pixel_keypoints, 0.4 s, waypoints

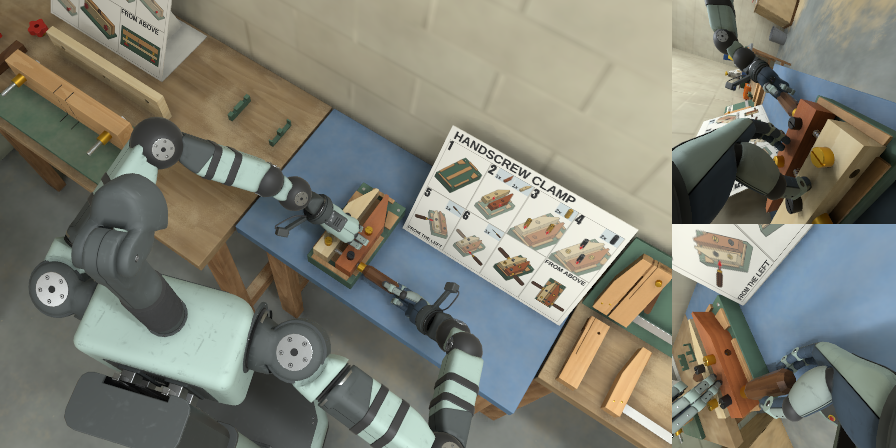R 117 137 1369, -83 -51 23, 21 11 97, 37, tips 13 14 104, 20 64 105, 5 64 105, -8 34 53. L 29 25 1385, 24 15 96, -81 -52 28, 48, tips 13 -9 104, 20 -70 105, 6 -70 105, -8 -34 55. Base. Camera 2215, 0 -41 -91

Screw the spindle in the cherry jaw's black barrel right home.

R597634499545603506559576493t500500500i500500500m500500500r500500502 L499505502499502503525529502t501500501i501500499m500500500r500500500 B500500500
